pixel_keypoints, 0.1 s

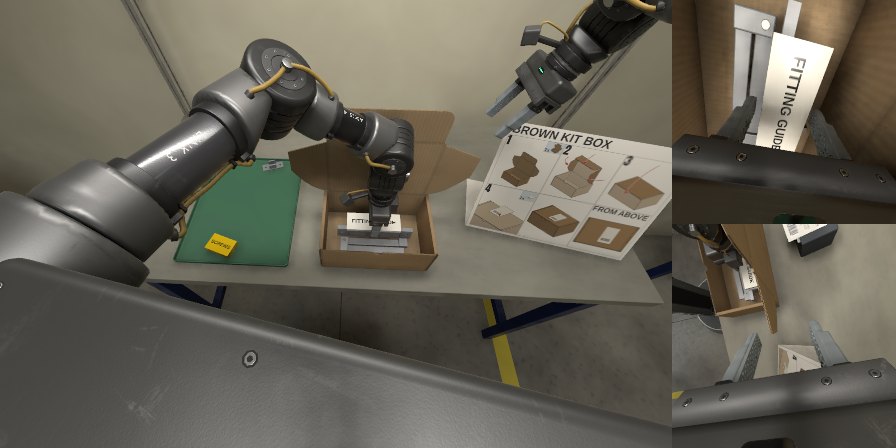R 343 -219 571, -42 46 78, 4 -85 52, 60. L 107 -7 750, 0 48 87, 5 -87 48, 67. Base. Head 14 59. Camera 698, 0 -52 -85

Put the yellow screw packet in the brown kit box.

R719269500665364500654327500 L544454484 E499500
